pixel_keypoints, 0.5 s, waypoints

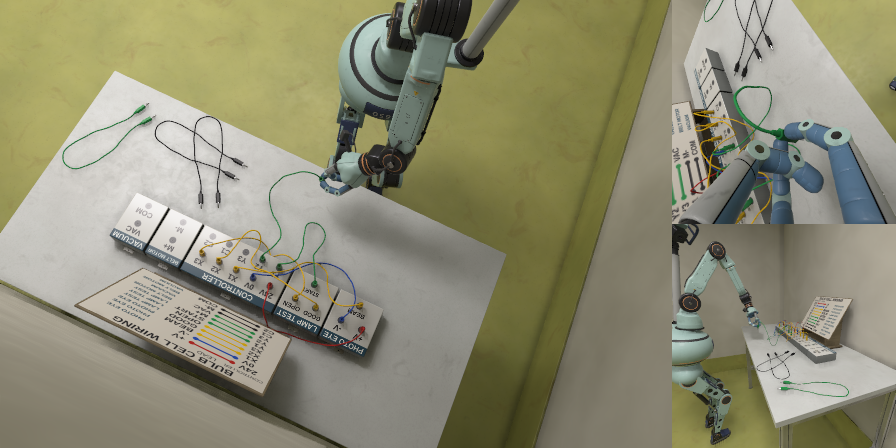R -34 -121 1503, -73 18 66, 68 25 68, 18, tips 0 28 99, 10 4 142, -12 2 143. Base. Camera 1531, 11 -30 -95

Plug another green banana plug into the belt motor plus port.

R529415510484423490488427487t500500501i489496493m508500497 B500500500
